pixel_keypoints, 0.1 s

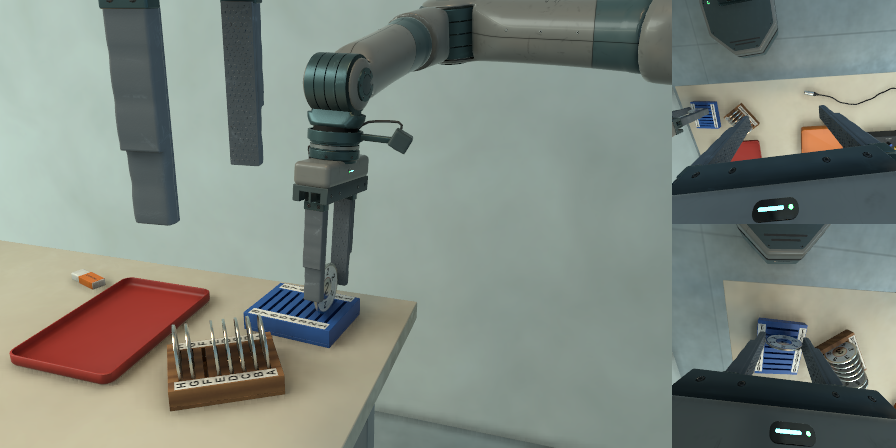R -12 78 854, -6 97 23, -41 19 -89, 67. L -87 -35 437, 1 94 34, -25 33 -91, 128. Camera 426, 0 -94 -34

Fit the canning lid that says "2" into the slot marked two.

R495461503502582500476607505 L357143500316470500412385500
